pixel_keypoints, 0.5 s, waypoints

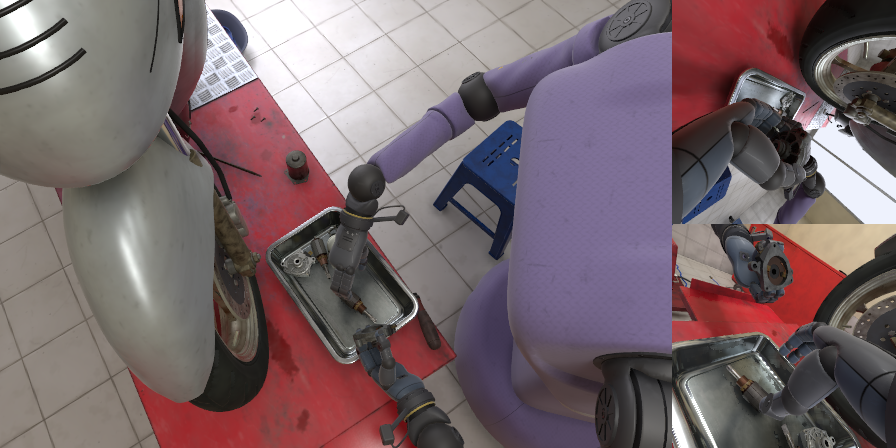R 34 111 971, 5 66 75, -48 67 -56, 61, tips 17 2 105, 26 78 107, 7 78 107. L 65 196 839, -28 -96 2, 35 -12 -93, 45, tips 18 -9 105, 26 -70 107, 7 -70 107. Camera 1386, -5 -42 -91

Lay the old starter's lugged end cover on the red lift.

R559515415535547428535604410t500500500i500501500m500500500 L555765500542668509530664492t500467492i500524493m500514497
